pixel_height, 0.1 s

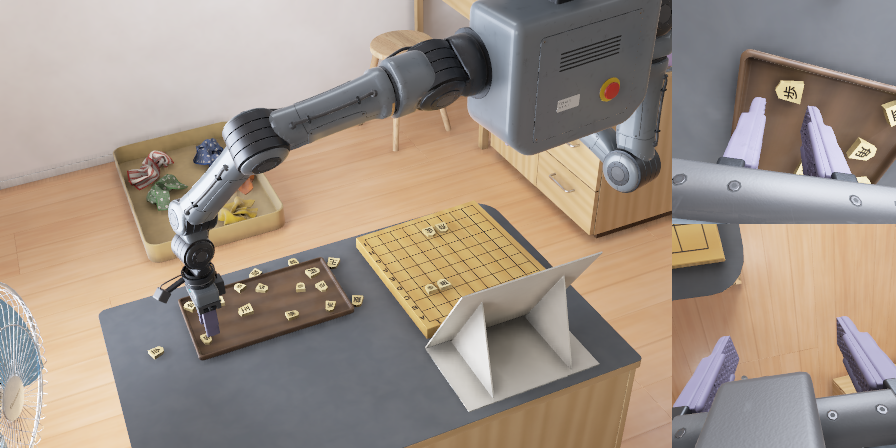R 342 1112 1888, -30 95 13, -41 -25 88, 94. L -357 1251 1365, 0 100 0, -42 0 91, 35. Base. Camera 1305, -4 59 81, 100 7 0

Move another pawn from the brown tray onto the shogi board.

R500126194 L203326047500500501500 B500500500
